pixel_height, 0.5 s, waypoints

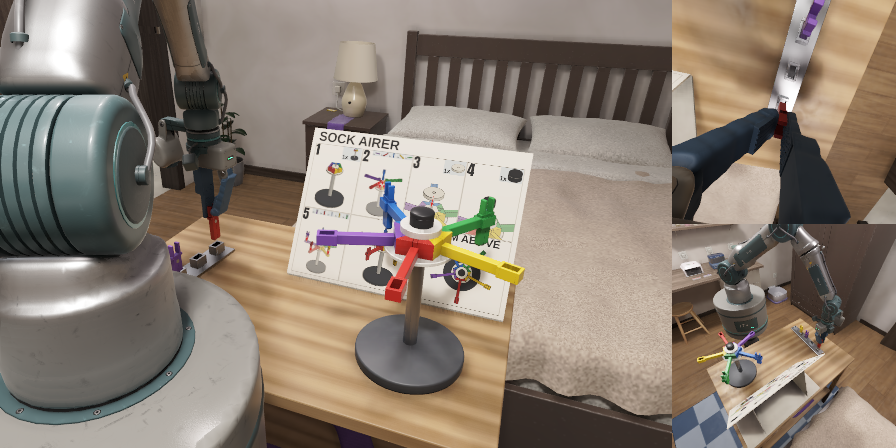R -252 439 943, 0 100 0, -90 0 43, 9. Camera 543, 1 44 90, 100 -1 0

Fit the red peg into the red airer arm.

R217189185500500500491
